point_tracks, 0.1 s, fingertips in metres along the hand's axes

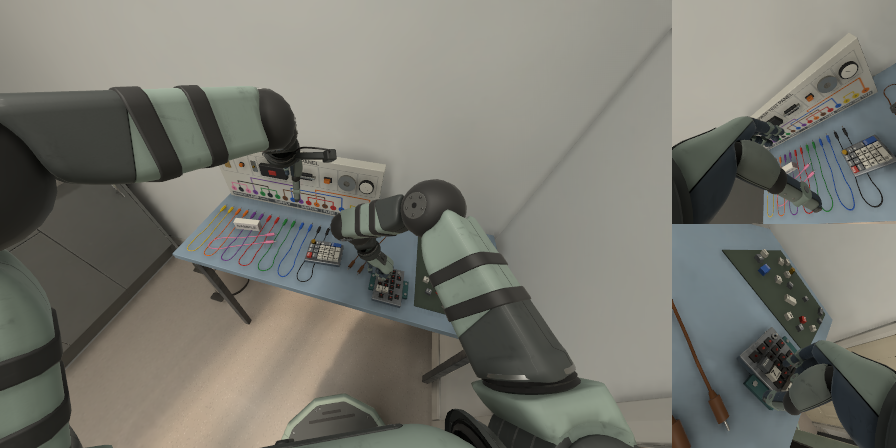R 131 155 716, -13 64 75, 95 30 -9, 24, tips 12 20 105, 11 78 106, 5 36 62, -9 34 55. L -93 -94 529, 0 68 73, 13 73 -68, 81, tips 13 10 103, 18 -89 104, 3 -89 105, -11 -90 102. Base. Camera 684, 0 -68 -73
0: (387.4, 250.9, 0.626)
1: (369.1, 269.3, 0.718)
2: (382.6, 273.7, 0.714)
3 thumb: (0.012, 0.020, 0.105)
4 index: (0.011, 0.078, 0.106)
5 middle: (0.005, 0.036, 0.062)
6 ring: (-0.009, 0.034, 0.055)
10: (288.0, 133.6, 0.441)
11: (296.0, 196.9, 0.495)
12: (295.6, 171.0, 0.563)
13 thumb: (0.013, 0.010, 0.103)
14 index: (0.018, -0.089, 0.104)
15 middle: (0.003, -0.089, 0.105)
16 ring: (-0.011, -0.090, 0.102)
base: (0.000, 0.000, 0.000)

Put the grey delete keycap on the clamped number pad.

0: (393.1, 249.2, 0.619)
1: (375.1, 268.7, 0.711)
2: (386.3, 272.1, 0.708)
4 index: (0.012, 0.060, 0.106)
10: (287.8, 133.6, 0.438)
11: (295.8, 197.2, 0.492)
12: (295.4, 171.1, 0.560)
